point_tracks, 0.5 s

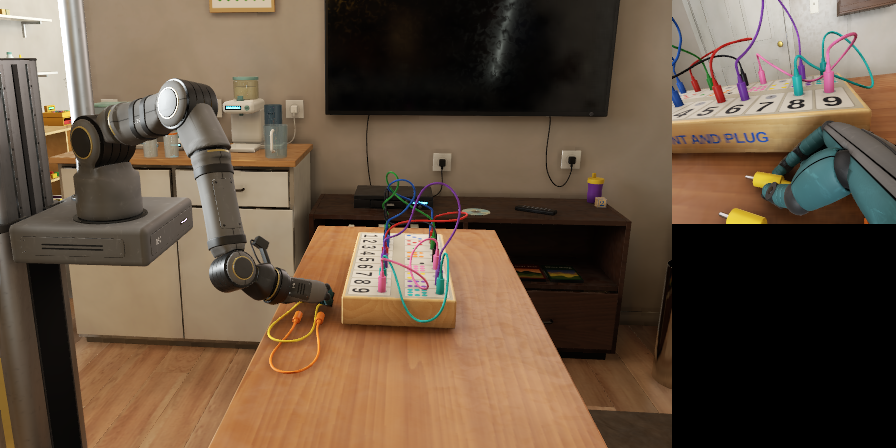R -27 145 1203, 24 37 90, 96 7 -28, 2, tips 14 28 104, 13 49 105, 6 37 56. Base. Camera 465, 0 -97 -26
0: (303.5, 281.0, 1.095)
1: (315.7, 298.0, 1.206)
2: (326.6, 299.2, 1.200)
3: (0.014, 0.028, 0.104)
4: (0.013, 0.049, 0.105)
5: (0.006, 0.037, 0.056)
base: (0.000, 0.000, 0.000)

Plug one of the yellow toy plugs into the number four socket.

0: (303.3, 271.3, 1.090)
1: (316.1, 289.4, 1.201)
2: (326.0, 290.4, 1.195)
3: (0.014, 0.036, 0.102)
4: (0.014, 0.041, 0.102)
5: (0.006, 0.038, 0.053)
